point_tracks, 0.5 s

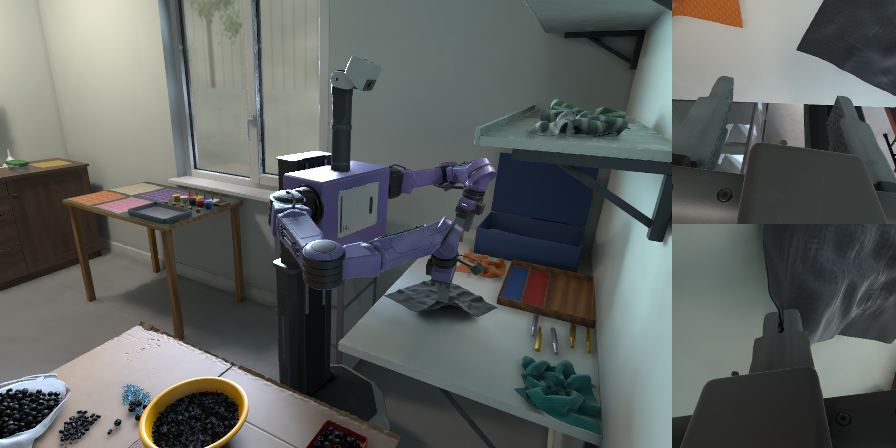R 300 202 1140, 12 84 53, 41 -53 74, 2. L 421 22 1379, -16 89 43, -63 24 -73, 72. Base. Camera 651, 2 -94 -33
0: (443.5, 261.4, 1.076)
1: (441.6, 298.0, 1.131)
2: (443.3, 292.7, 1.148)
10: (470.7, 197.0, 1.327)
11: (454.0, 233.0, 1.345)
12: (465.2, 226.1, 1.413)
base: (0.000, 0.000, 0.000)

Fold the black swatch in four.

0: (435.1, 276.1, 1.009)
1: (432.9, 314.5, 1.064)
2: (435.6, 308.0, 1.082)
10: (461.6, 201.8, 1.273)
11: (444.4, 239.7, 1.286)
12: (455.0, 231.2, 1.363)
